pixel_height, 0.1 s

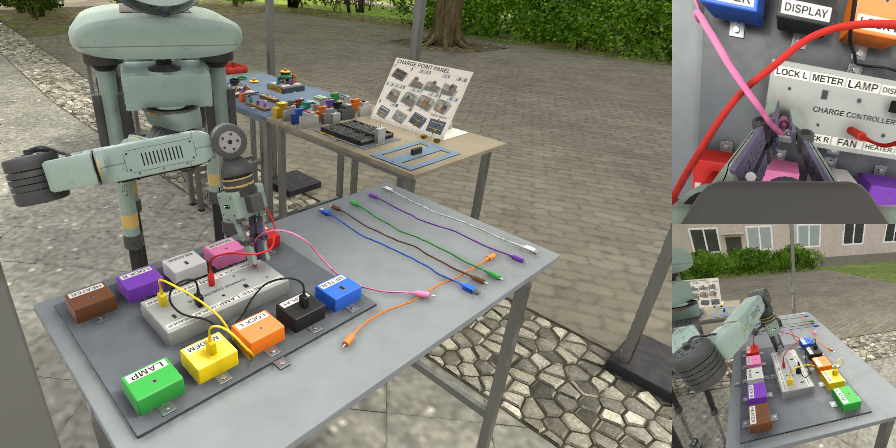R -153 549 903, 21 96 -17, -62 0 -78, 11. Base. Camera 628, 2 46 89, 100 -3 0

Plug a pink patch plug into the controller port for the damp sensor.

R255257068501500500491 B500500500
